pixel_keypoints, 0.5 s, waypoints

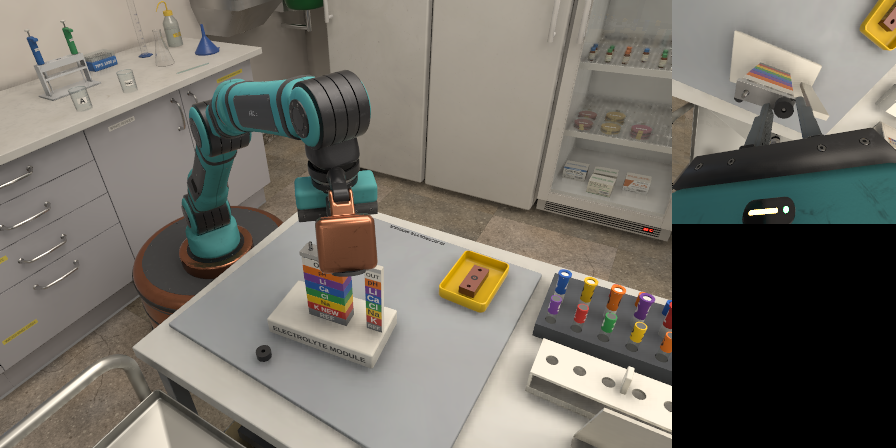R 6 39 728, 6 81 58, 99 -11 5, 33. Camera 649, -7 -81 -58

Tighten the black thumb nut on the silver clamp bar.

R498434501497552475509521525
